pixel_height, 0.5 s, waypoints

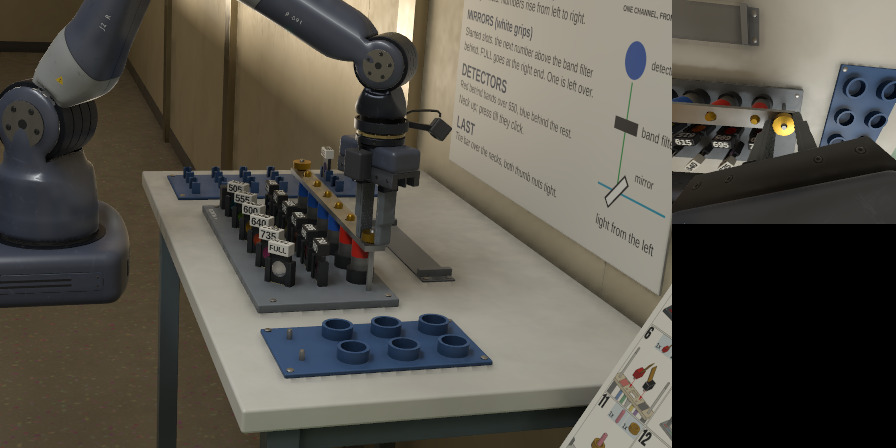R 75 410 1317, 0 100 0, 61 0 -79, 28. Base. Camera 505, 2 29 96, 100 -6 0

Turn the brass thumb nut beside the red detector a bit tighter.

R373221108500501500511 B500500500
